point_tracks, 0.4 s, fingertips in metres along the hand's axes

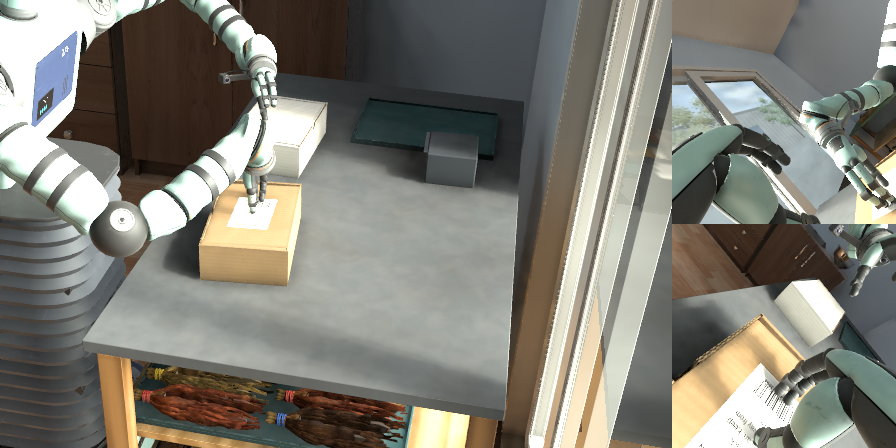R -156 -43 1791, -5 87 49, 10 -49 87, 34, tips 13 16 104, 18 63 105, 4 63 105. L -140 -231 1879, 16 94 -30, -19 33 93, 53, tips 13 -7 104, 18 -72 105, 4 -72 105. Base. Camera 982, 4 -86 -51
0: (254.4, 143.8, 1.732)
1: (251.5, 207.3, 1.768)
2: (256.4, 194.2, 1.815)
3 thumb: (0.013, 0.016, 0.104)
4 index: (0.018, 0.063, 0.105)
5 middle: (0.004, 0.063, 0.105)
10: (257.8, 55.6, 1.915)
11: (263.5, 116.3, 1.913)
12: (268.0, 100.4, 1.846)
13 thumb: (0.013, -0.007, 0.104)
14 index: (0.018, -0.072, 0.105)
15 middle: (0.004, -0.072, 0.105)
base: (0.000, 0.000, 0.000)

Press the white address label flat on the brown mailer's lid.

0: (254.1, 149.0, 1.738)
1: (251.3, 212.4, 1.773)
2: (256.3, 198.8, 1.821)
4 index: (0.018, 0.064, 0.105)
5 middle: (0.003, 0.064, 0.105)
10: (257.6, 55.5, 1.915)
11: (263.3, 116.2, 1.913)
12: (267.8, 100.3, 1.846)
